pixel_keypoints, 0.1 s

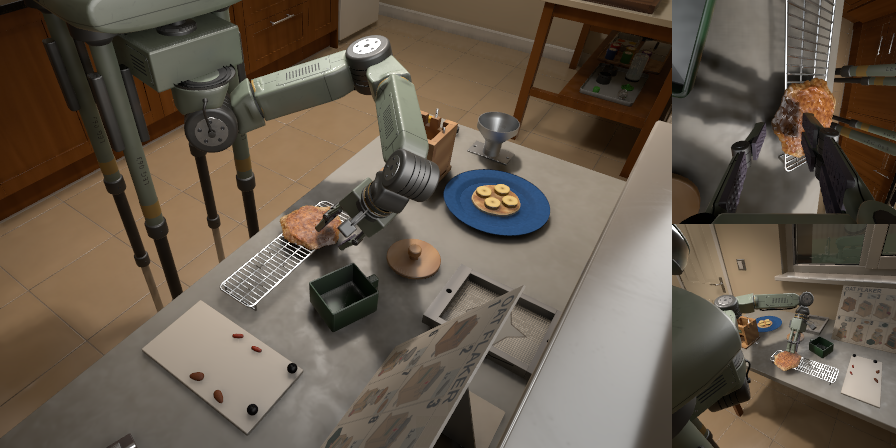R 1 16 972, -47 37 80, -65 -76 -3, 45. Base. Camera 711, 1 -74 -67

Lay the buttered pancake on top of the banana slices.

R526474511506527510486494510
